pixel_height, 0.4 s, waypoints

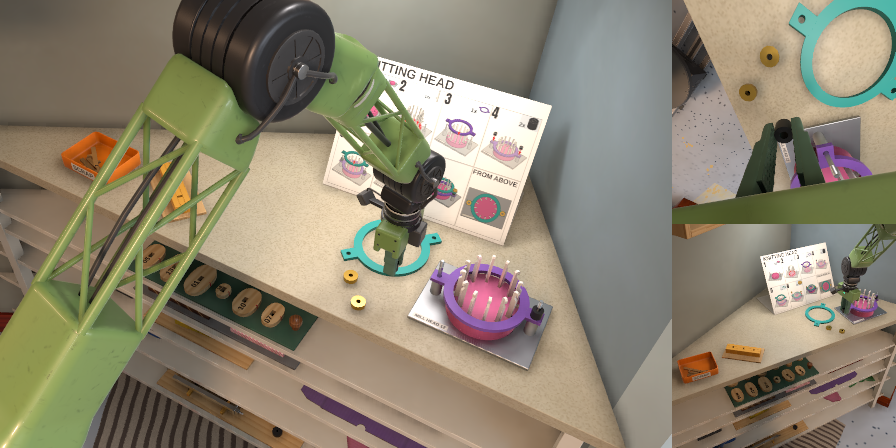R 153 925 836, 0 100 0, 47 0 88, 20. Camera 1004, 4 70 72, 100 -5 0

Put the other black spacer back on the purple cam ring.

R435255111500500500489
